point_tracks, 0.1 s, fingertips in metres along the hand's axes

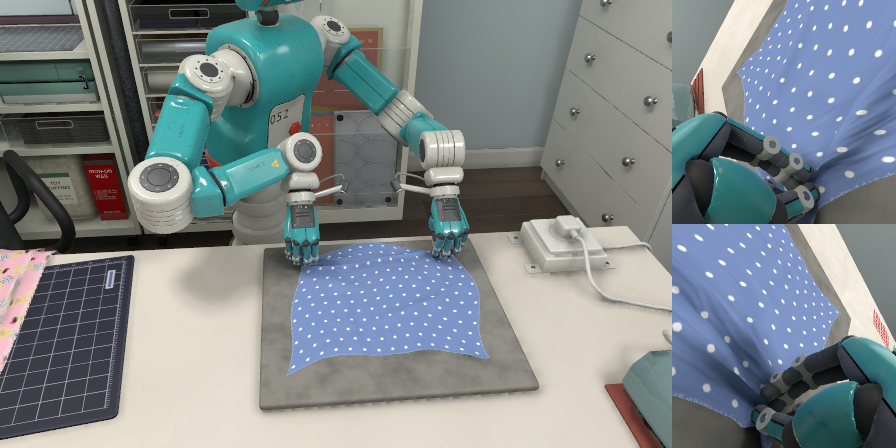R -39 58 825, 0 83 56, 11 56 -82, 0, tips 10 20 81, 13 32 80, 4 28 82, -8 29 80, -18 30 72. L 160 49 840, 0 83 56, -11 -56 82, 0, tips 10 -18 81, 15 -27 80, 4 -27 81, -8 -28 80, -17 -30 72. Camera 551, 1 -81 -59
0: (307.4, 193.4, 0.758)
1: (308.8, 256.7, 0.834)
2: (309.8, 264.7, 0.817)
3 thumb: (0.010, 0.020, 0.081)
4 index: (0.013, 0.032, 0.080)
5 middle: (0.004, 0.028, 0.082)
6 ring: (-0.008, 0.029, 0.080)
7 little: (-0.018, 0.030, 0.072)
10: (447.0, 187.5, 0.772)
11: (436.0, 250.4, 0.848)
12: (439.4, 258.2, 0.831)
13 thumb: (0.010, -0.018, 0.081)
14 index: (0.015, -0.027, 0.080)
15 middle: (0.004, -0.027, 0.081)
16 ring: (-0.008, -0.028, 0.080)
17 little: (-0.017, -0.030, 0.072)

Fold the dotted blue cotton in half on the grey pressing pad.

0: (307.4, 192.7, 0.755)
1: (308.8, 256.3, 0.831)
2: (309.7, 264.4, 0.814)
3 thumb: (0.010, 0.029, 0.079)
4 index: (0.013, 0.031, 0.080)
5 middle: (0.003, 0.025, 0.080)
6 ring: (-0.008, 0.028, 0.080)
10: (447.5, 186.1, 0.770)
11: (436.4, 249.4, 0.845)
12: (439.8, 257.1, 0.829)
13 thumb: (0.011, -0.028, 0.079)
14 index: (0.012, -0.024, 0.078)
15 middle: (0.003, -0.025, 0.081)
16 ring: (-0.008, -0.029, 0.080)
17 little: (-0.018, -0.031, 0.072)
